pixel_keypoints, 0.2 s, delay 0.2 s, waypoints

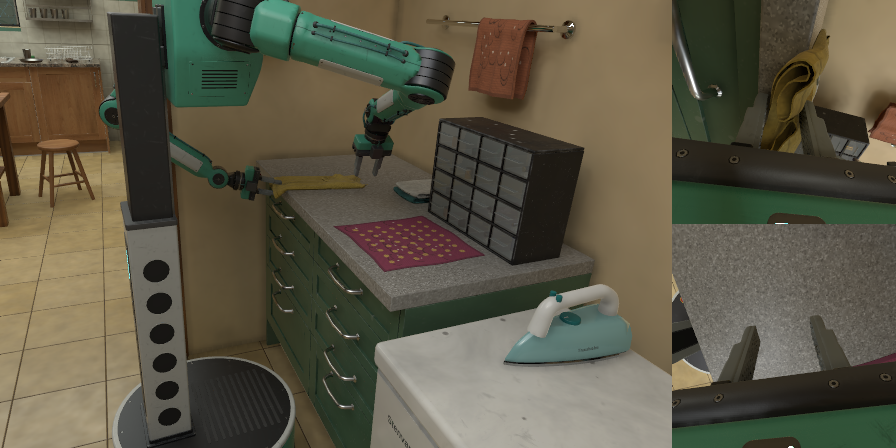R 92 -162 1590, -18 74 64, 95 -3 31, 51. L -209 -128 1834, 94 16 31, 26 -91 -33, 32. Base. Camera 1485, 5 -92 -38

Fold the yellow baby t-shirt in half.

R537371500518421500539420500 L406433498441434500439449497 B500500500
